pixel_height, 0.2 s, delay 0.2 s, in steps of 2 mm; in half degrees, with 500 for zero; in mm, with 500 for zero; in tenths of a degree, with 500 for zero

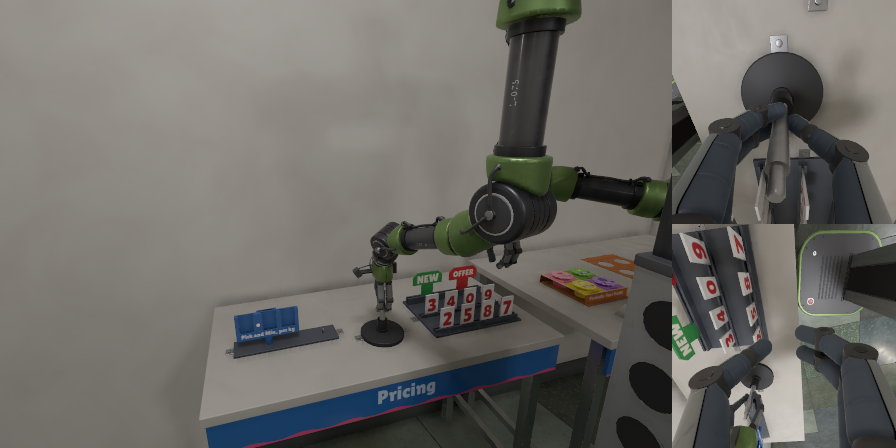R 417 343 824, 0 100 0, 26 0 -97, 23, tips 0 -21 145, 12 19 147, -12 19 147. L 120 502 882, 0 100 -1, -13 1 99, 3, tips 0 11 144, 12 -6 146, -12 -13 146. Base. Camera 1337, -1 27 96, 100 3 0

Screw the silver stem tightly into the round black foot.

R497259497500500500501t500500500i500500500m500500500 L382304417500599499497t500494498i500505498m500507498 B500500500
